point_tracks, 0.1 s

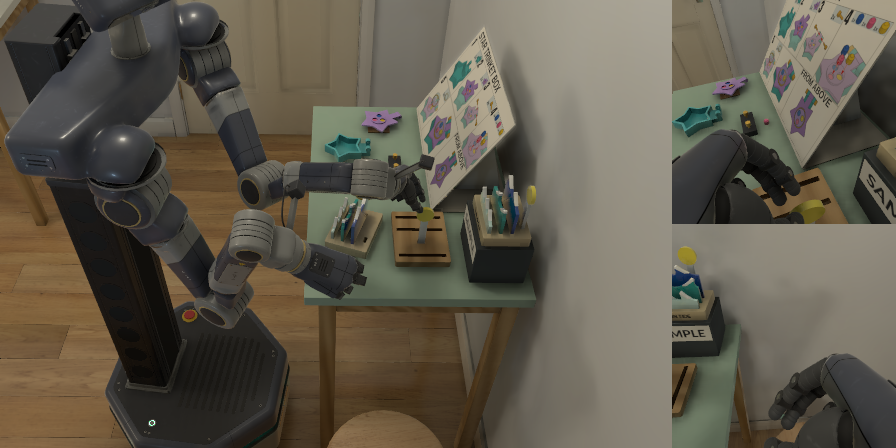R 15 87 1191, 18 23 96, 92 30 -25, 13, tips 15 33 125, 23 61 125, 7 61 125, -10 40 66, -22 39 60. L 176 -44 1394, 49 60 63, 0 72 -70, 12, tips 15 -33 124, 24 -61 126, 6 -60 125, -10 -40 66, -22 -39 60. Base. Camera 1103, 1 -70 -71
0: (330.9, 258.9, 1.076)
1: (334.9, 267.7, 1.195)
2: (351.7, 273.5, 1.187)
3: (0.015, 0.033, 0.125)
4: (0.023, 0.061, 0.125)
5: (0.007, 0.061, 0.125)
6: (-0.010, 0.040, 0.066)
7: (-0.022, 0.039, 0.060)
10: (392.6, 165.5, 1.319)
11: (417.6, 207.7, 1.383)
12: (416.3, 197.1, 1.406)
13: (0.015, -0.033, 0.124)
14: (0.024, -0.061, 0.126)
15: (0.006, -0.060, 0.125)
16: (-0.010, -0.040, 0.066)
17: (-0.022, -0.039, 0.060)
base: (0.000, 0.000, 0.000)

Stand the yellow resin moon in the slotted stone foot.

0: (331.0, 258.8, 1.076)
1: (335.0, 267.7, 1.195)
2: (351.8, 273.5, 1.187)
4: (0.023, 0.061, 0.126)
6: (-0.010, 0.040, 0.065)
7: (-0.021, 0.039, 0.060)
10: (393.2, 166.5, 1.321)
11: (418.1, 208.5, 1.385)
12: (416.8, 198.0, 1.408)
13: (0.016, -0.033, 0.124)
15: (0.006, -0.061, 0.125)
17: (-0.021, -0.039, 0.060)
